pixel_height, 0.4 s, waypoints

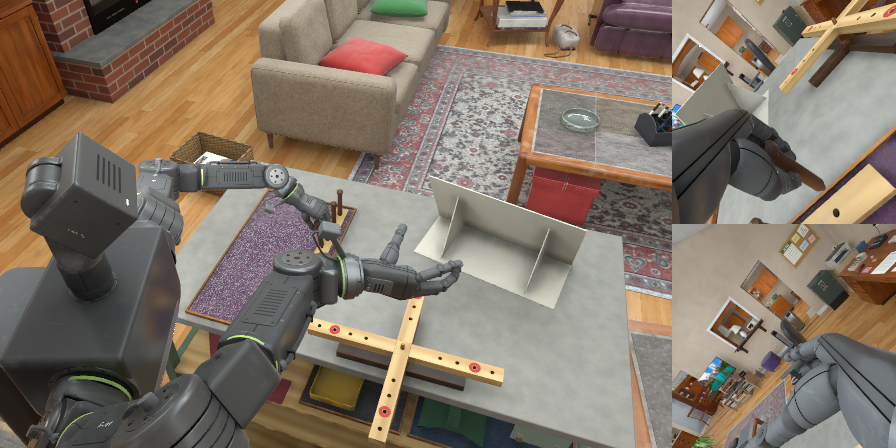R 132 563 554, 67 1 75, 74 15 -66, 81, tips 13 -10 103, 18 89 104, 3 90 105, -11 90 102, -24 88 86. L -56 1029 1083, 19 98 2, -92 16 37, 8, tips 12 -27 105, 18 -50 106, 3 -46 105, -10 -42 102, -24 -44 92. Base. Camera 1165, -1 68 73, 100 1 0

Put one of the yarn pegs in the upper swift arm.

R427247602 L322260180513517474492t501496499i500503499m500500500r500500501l500499500 B500500500
